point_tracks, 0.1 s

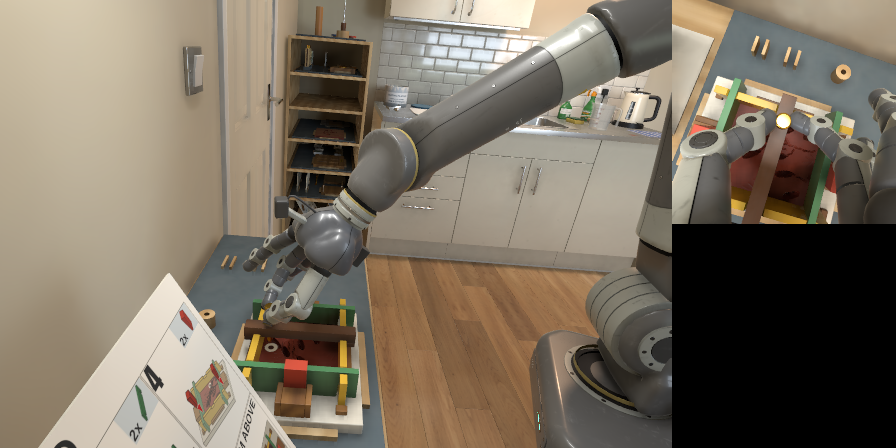R -94 121 628, -63 74 22, -24 -46 86, 11, tips 0 -19 175, 30 95 176, 0 15 177, -30 97 176. Base. Camera 488, 8 -91 -40
0: (322.6, 244.9, 0.602)
1: (273.8, 310.1, 0.615)
2: (271.4, 297.3, 0.641)
3: (0.000, -0.019, 0.175)
4: (0.030, 0.095, 0.176)
5: (0.000, 0.015, 0.177)
6: (-0.030, 0.097, 0.176)
base: (0.000, 0.000, 0.000)

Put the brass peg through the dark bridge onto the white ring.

0: (322.2, 251.6, 0.606)
1: (273.4, 313.8, 0.624)
2: (271.8, 305.4, 0.641)
3: (0.000, 0.000, 0.167)
5: (0.000, -0.014, 0.162)
